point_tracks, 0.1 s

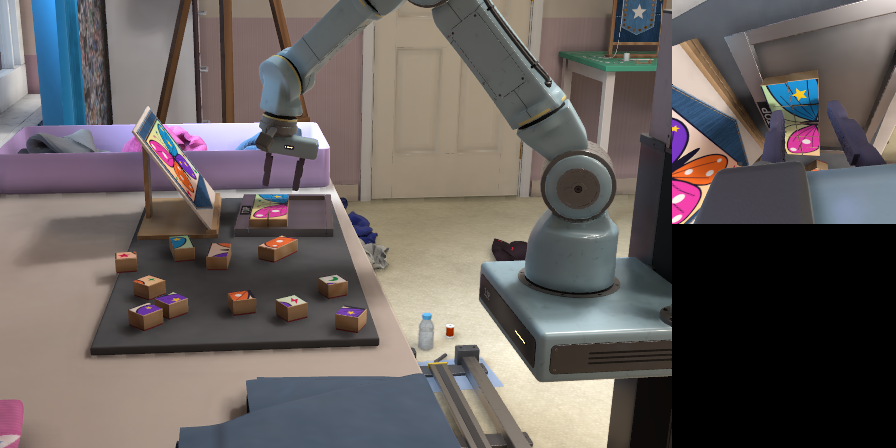R -122 -82 1639, -18 95 27, 98 16 8, 44. Camera 482, 1 -96 -30
0: (279.4, 114.6, 1.607)
1: (251.6, 175.4, 1.637)
2: (285.7, 181.2, 1.642)

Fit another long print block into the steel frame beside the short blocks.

0: (266.5, 110.5, 1.569)
1: (240.0, 173.8, 1.597)
2: (275.4, 178.5, 1.605)
